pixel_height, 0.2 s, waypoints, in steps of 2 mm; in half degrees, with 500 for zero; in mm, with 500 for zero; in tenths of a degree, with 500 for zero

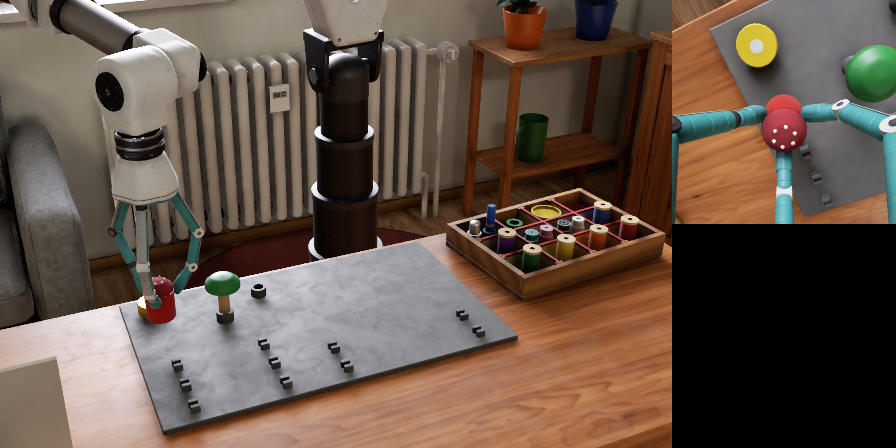R -244 609 971, 0 100 0, 87 -1 -50, 34, tips 0 -23 199, 20 12 199, -20 12 199. Base. Camera 1534, 0 46 89, 100 1 0

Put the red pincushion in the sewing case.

R178251488500500500485t500515496i481489493m521488493 B500500500
